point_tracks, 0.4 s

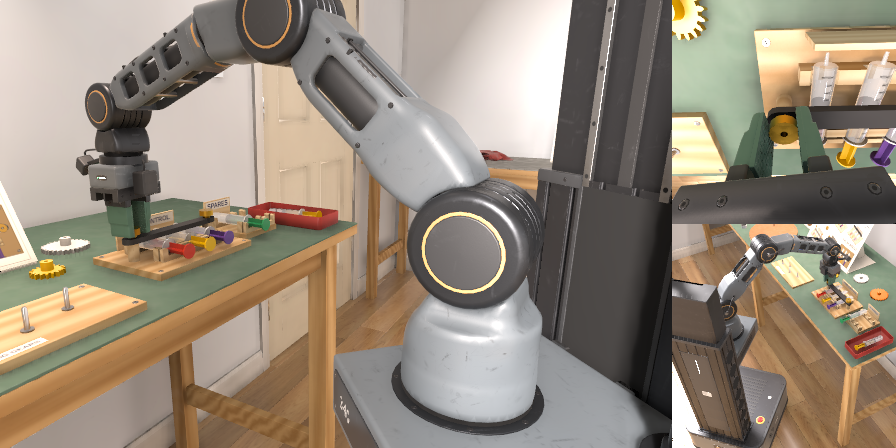R -332 5 753, -1 97 24, 32 -23 92, 25. Base. Camera 259, 1 -97 -24
0: (122.5, 151.3, 0.724)
1: (119.3, 229.2, 0.732)
2: (139.7, 222.8, 0.774)
base: (0.000, 0.000, 0.000)

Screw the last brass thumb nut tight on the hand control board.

0: (122.7, 151.5, 0.724)
1: (116.1, 230.6, 0.725)
2: (143.0, 222.0, 0.781)
